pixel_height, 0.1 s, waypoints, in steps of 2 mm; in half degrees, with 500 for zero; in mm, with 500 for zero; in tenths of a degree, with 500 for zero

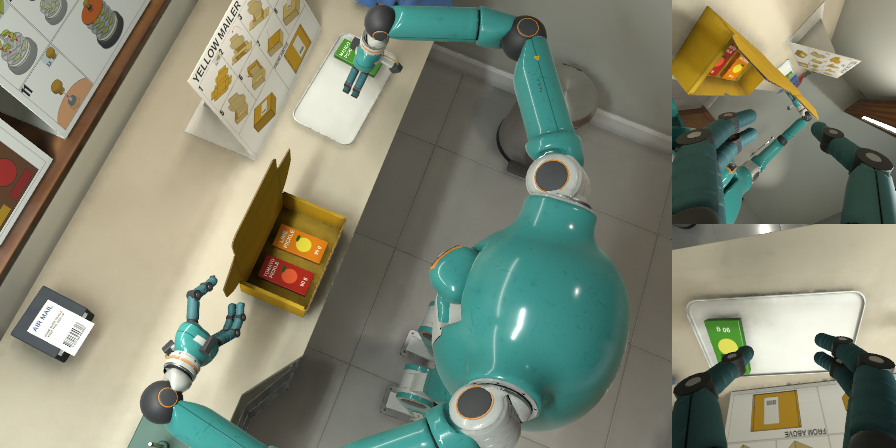R 186 1471 902, -7 100 3, -45 -1 -89, 67, tips 0 -43 146, 12 42 147, -12 42 147. L -102 1313 311, 37 33 87, -55 -67 49, 60, tips 0 39 145, 12 -38 146, -12 -38 146. Base. Camera 2390, 8 94 33, 100 -9 0

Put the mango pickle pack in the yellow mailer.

R360045449502503500499t500500500i500500500m500500500 L222296538500500500501t500500500i500500500m500500500 B501500500
